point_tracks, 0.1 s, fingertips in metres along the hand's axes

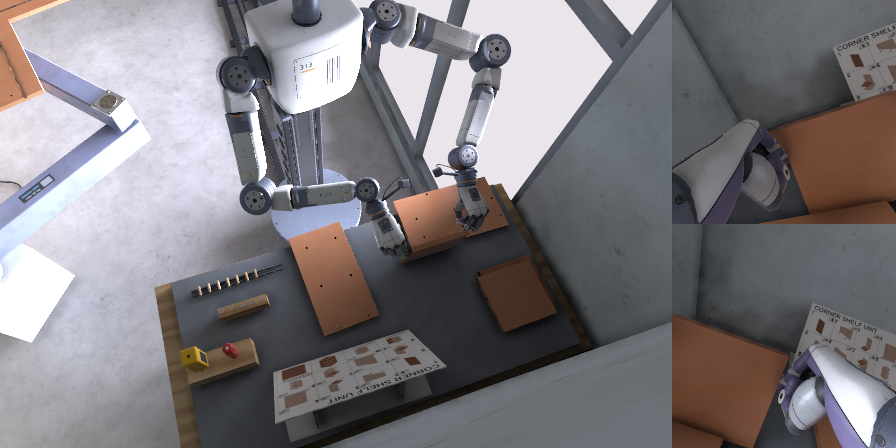R 205 84 1356, 42 63 65, 19 65 -74, 0, tips 21 44 80, 17 50 125, 6 44 74, -10 40 66, -22 39 60. L 384 21 1387, -13 81 57, -45 -56 69, 0, tips 21 -44 81, 16 -56 127, 6 -43 74, -11 -41 66, -22 -39 60. Base. Camera 1412, 0 -43 -90
0: (389.9, 226.1, 1.277)
1: (402.7, 248.8, 1.363)
2: (404.8, 253.5, 1.349)
3 thumb: (0.021, 0.044, 0.080)
4 index: (0.017, 0.050, 0.125)
5 middle: (0.006, 0.044, 0.074)
6 ring: (-0.010, 0.040, 0.066)
7 little: (-0.022, 0.039, 0.060)
10: (473.4, 196.8, 1.318)
11: (459.2, 228.1, 1.394)
12: (463.4, 231.9, 1.380)
13 thumb: (0.021, -0.044, 0.081)
14 index: (0.016, -0.056, 0.127)
15 middle: (0.006, -0.043, 0.074)
16 ring: (-0.011, -0.041, 0.066)
17 little: (-0.022, -0.039, 0.060)
base: (0.000, 0.000, 0.000)

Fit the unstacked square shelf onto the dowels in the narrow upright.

0: (390.4, 219.3, 1.266)
1: (403.8, 241.6, 1.354)
2: (405.9, 246.3, 1.339)
4 index: (0.019, 0.037, 0.120)
6 ring: (-0.010, 0.041, 0.066)
7 little: (-0.022, 0.039, 0.061)
10: (468.1, 192.6, 1.303)
11: (452.8, 224.3, 1.378)
12: (456.9, 228.2, 1.364)
14 index: (0.019, -0.039, 0.121)
15 middle: (0.006, -0.044, 0.074)
17 little: (-0.023, -0.039, 0.060)
